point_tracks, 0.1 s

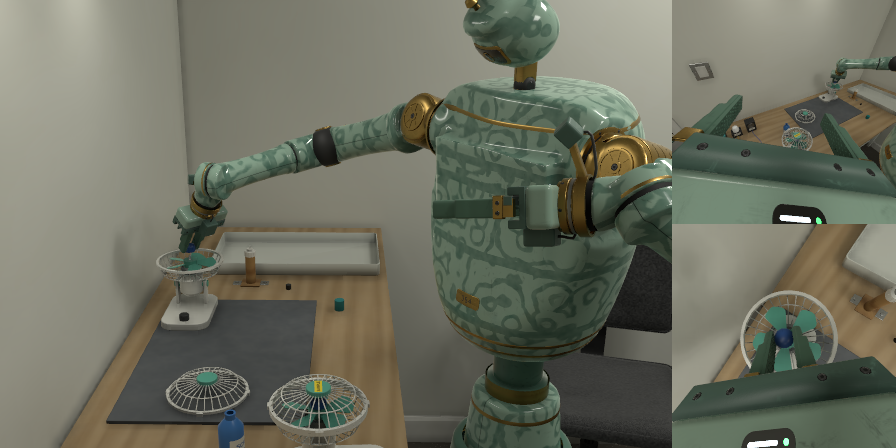R -342 49 1782, -38 68 62, 71 -21 67, 24. L 154 -18 923, -86 1 52, 51 -3 86, 110. Camera 1579, 0 -95 -31
0: (202.6, 208.3, 1.707)
1: (180.7, 246.2, 1.768)
2: (196.6, 241.8, 1.797)
10: (562.6, 205.5, 0.861)
11: (481.2, 207.1, 0.978)
12: (441.1, 208.5, 0.867)

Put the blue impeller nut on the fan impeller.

0: (202.5, 209.8, 1.708)
1: (185.0, 246.4, 1.777)
2: (192.2, 244.4, 1.790)
10: (562.7, 205.5, 0.861)
11: (481.1, 207.1, 0.978)
12: (441.2, 208.6, 0.867)
